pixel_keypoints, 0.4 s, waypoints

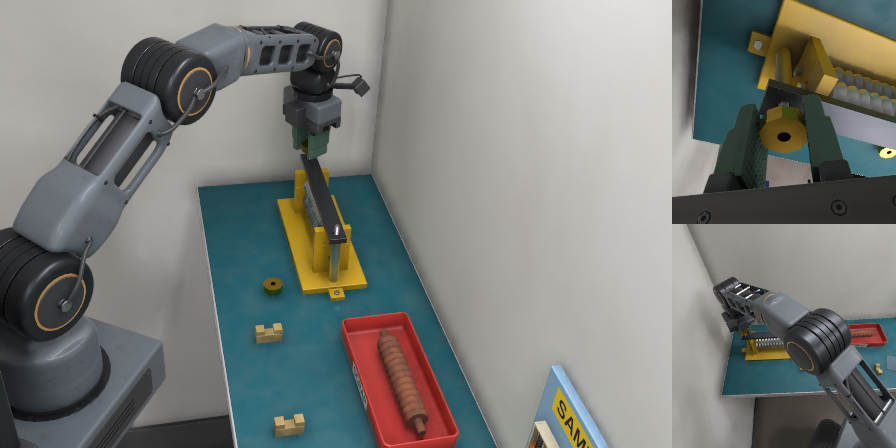R -46 -141 1450, -6 80 60, 68 47 -57, 29. Camera 898, 6 -80 -60

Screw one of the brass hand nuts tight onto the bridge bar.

R476298504466380502480394506
